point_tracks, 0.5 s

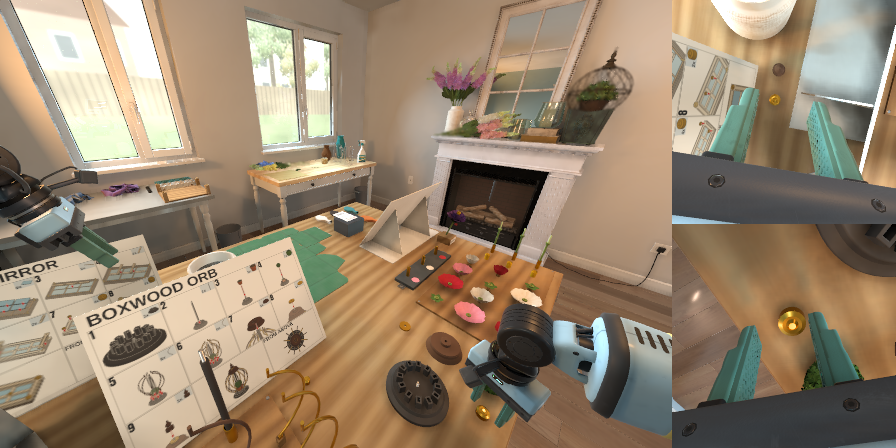R 303 362 462, 0 90 43, -47 -38 79, 39. L -459 63 469, 31 70 65, 67 32 -67, 40. Base. Head 3 26. Camera 567, 0 -90 -43
0: (507.0, 367.3, 0.410)
1: (502.9, 421.2, 0.438)
2: (473.4, 391.4, 0.485)
10: (40.6, 210.8, 0.392)
11: (107.8, 260.8, 0.449)
12: (107.2, 248.6, 0.489)
base: (0.000, 0.000, 0.000)
head: (0.044, 0.449)

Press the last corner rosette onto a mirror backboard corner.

0: (503.4, 370.3, 0.426)
1: (499.6, 422.0, 0.455)
2: (471.5, 393.1, 0.501)
10: (40.7, 210.9, 0.392)
11: (107.9, 260.8, 0.449)
12: (107.3, 248.6, 0.489)
head: (0.046, 0.449)
